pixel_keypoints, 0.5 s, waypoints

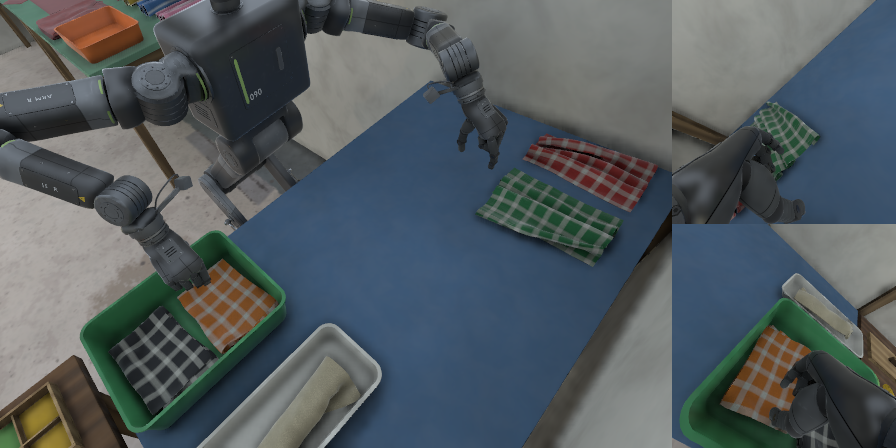R -298 108 801, -4 47 88, 71 63 -30, 17, tips 15 24 125, 15 69 125, 6 44 74, -10 40 66, -22 39 60. L 337 -164 888, 11 61 79, -62 -58 53, 47, tips 15 -4 124, 15 -90 125, 6 -44 74, -10 -40 66, -22 -39 60. Base. Camera 740, -12 -61 -79

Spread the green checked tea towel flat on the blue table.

R347535472357558479372582473t500488500i500511500m499500500r500500499l501500500 L653337495628388500655412492t500510500i500489500m500500499r500500500l500500500 B500500500
